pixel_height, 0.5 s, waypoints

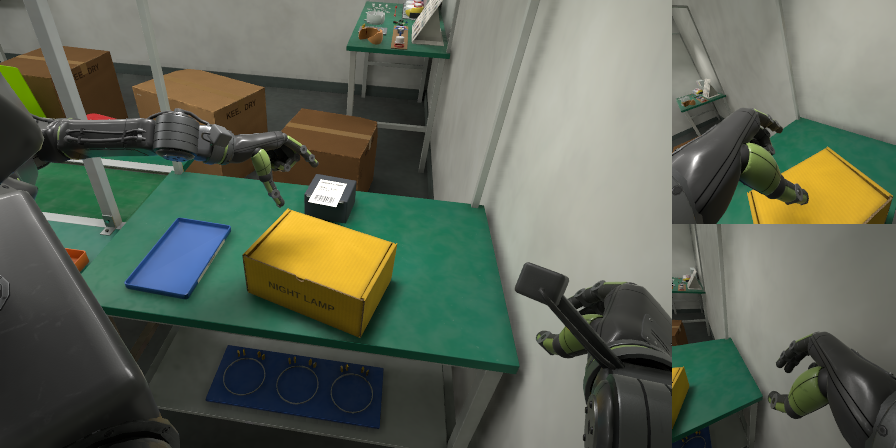R 255 351 291, -5 80 60, 80 -33 50, 35, tips 15 22 124, 24 71 126, 7 71 125, -10 40 66, -22 39 60. L -58 430 681, 60 80 -5, -56 38 -74, 62, tips 15 6 124, 15 -98 125, 6 -44 74, -10 -40 66, -21 -39 59. Base. Camera 716, 2 62 79, 100 -4 0

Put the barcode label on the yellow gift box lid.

R479286311497488506483t500508500i500488500m500490500r500500500l500500500 L295180225525510499467t500477501i500524500m500500501r499500500l500500500 B500500500
